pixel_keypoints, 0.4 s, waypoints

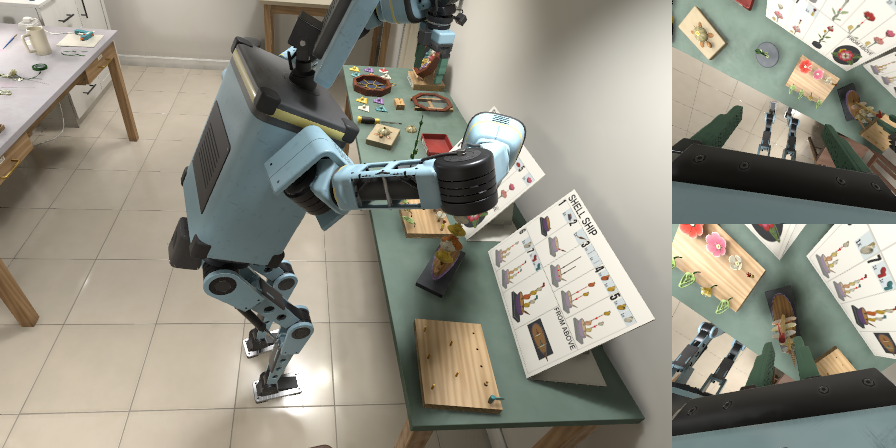R 343 -58 1079, -7 73 68, 84 40 -35, 28. L 263 -439 1195, -8 74 66, 33 65 -69, 110. Base. Camera 890, 8 -74 -66

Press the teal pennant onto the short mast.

R655440429631492437648507430 L600205500 B500500500
